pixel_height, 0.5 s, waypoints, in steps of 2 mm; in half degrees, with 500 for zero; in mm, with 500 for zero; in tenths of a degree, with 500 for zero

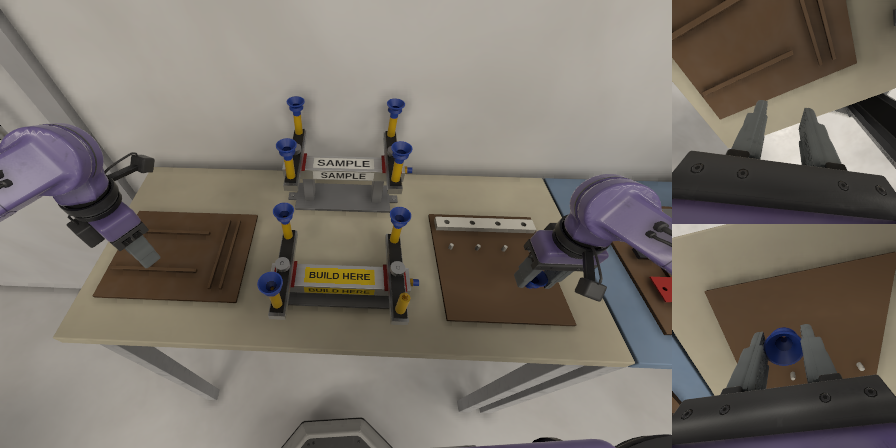R 372 531 278, 0 100 1, -100 0 4, 38. L -338 462 295, 0 100 0, 80 0 -60, 38. Base. Camera 1464, 0 79 61, 100 0 0

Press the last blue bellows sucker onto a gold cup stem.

R449276505499500500463 L140250501 B500500500
